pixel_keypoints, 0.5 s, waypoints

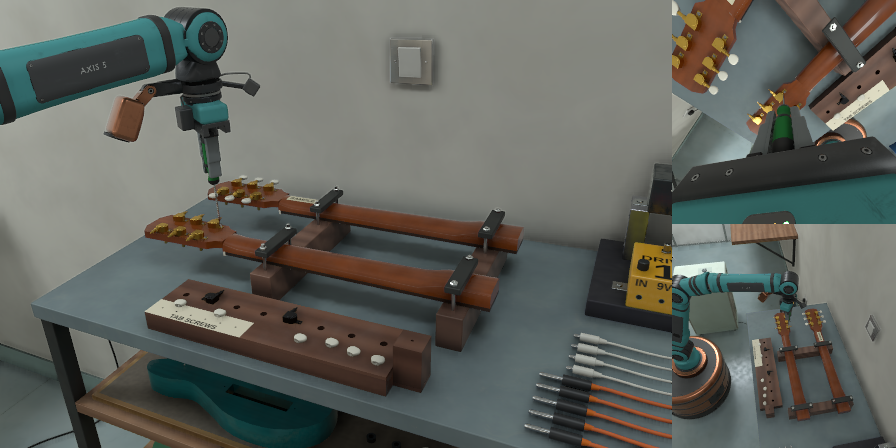R -216 -98 1073, 4 90 42, 50 35 -80, 20. Base. Camera 555, -4 -91 -42

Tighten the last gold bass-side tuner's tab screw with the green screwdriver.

R369319501375417494380423508 B500500500
